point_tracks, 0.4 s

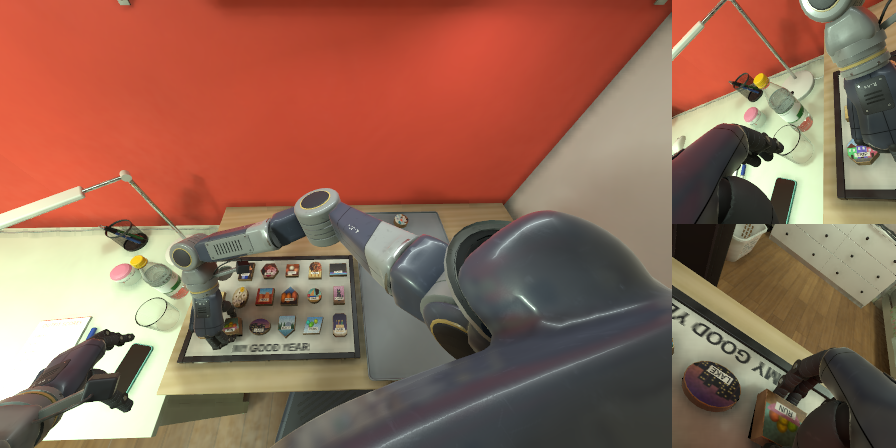R -278 272 594, 8 59 80, 4 80 -59, 37, tips 13 20 124, 24 71 125, 7 72 125, -10 43 56, -22 42 51. L -386 266 409, 0 61 79, 51 68 -53, 96, tips 15 12 123, 21 -106 124, 4 -106 125, -13 -107 122, -28 -104 102. Base. Head -31 52. Camera 673, 0 -62 -79
0: (205.5, 313.7, 0.498)
1: (232.8, 314.5, 0.611)
2: (227.7, 337.4, 0.578)
3: (0.013, 0.020, 0.124)
4: (0.024, 0.071, 0.125)
5: (0.007, 0.072, 0.125)
6: (-0.010, 0.043, 0.056)
7: (-0.022, 0.042, 0.051)
10: (60.2, 360.2, 0.314)
11: (124.4, 403.7, 0.379)
12: (123.7, 338.3, 0.440)
13: (0.015, 0.012, 0.123)
14: (0.021, -0.106, 0.124)
15: (0.004, -0.106, 0.125)
16: (-0.013, -0.107, 0.122)
17: (-0.028, -0.104, 0.102)
base: (0.000, 0.000, 0.000)
head: (-0.534, 0.906)

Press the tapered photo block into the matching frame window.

0: (209.3, 312.2, 0.503)
1: (232.4, 318.2, 0.610)
2: (228.4, 335.0, 0.584)
3: (0.015, 0.036, 0.121)
4: (0.023, 0.063, 0.124)
5: (0.007, 0.063, 0.123)
7: (-0.021, 0.042, 0.051)
10: (60.3, 360.1, 0.315)
11: (124.3, 403.7, 0.379)
12: (123.7, 338.3, 0.440)
